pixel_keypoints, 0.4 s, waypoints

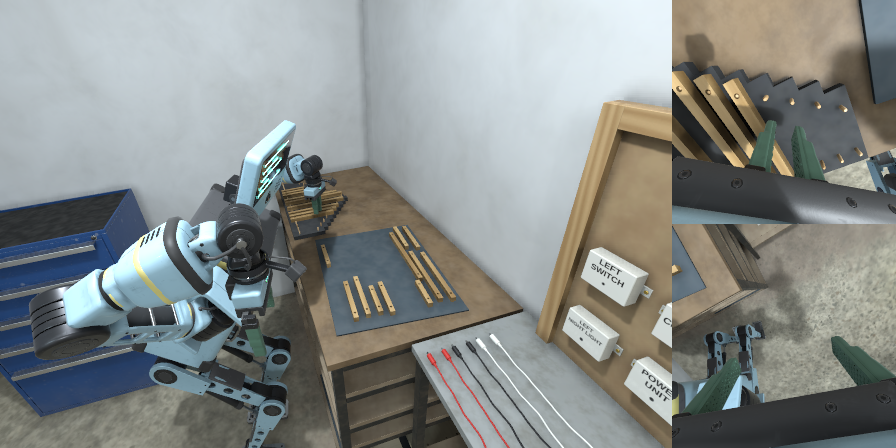R -136 190 647, 9 86 50, 4 50 -87, 110. L -81 -62 1497, 9 86 51, -41 50 -76, 21. Base. Camera 759, -8 -86 -50

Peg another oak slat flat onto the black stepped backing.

R415573500 L491460410490503414497496412 B500500500
